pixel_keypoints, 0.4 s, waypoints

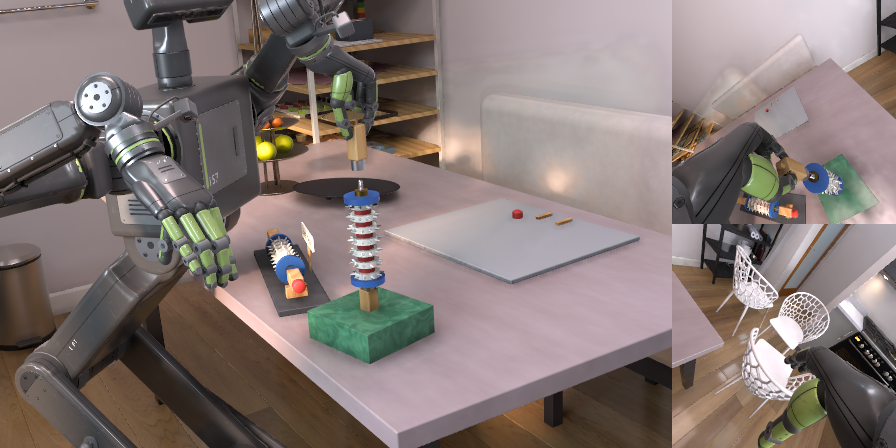R -172 49 1012, 8 95 31, 76 14 -64, 96, tips 15 -12 123, 21 106 124, 4 106 125, -13 107 122, -28 104 102. L 32 -149 1296, 8 95 30, -75 25 -61, 9, tips 15 -30 124, 15 -63 125, 7 -45 63, -10 -43 56, -22 -42 51. Base. Camera 604, -8 -95 -30

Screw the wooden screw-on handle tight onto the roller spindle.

R346416500 L515251501516368503525365498t502483495i502516495m500500500r500500500l501501500 B500500500
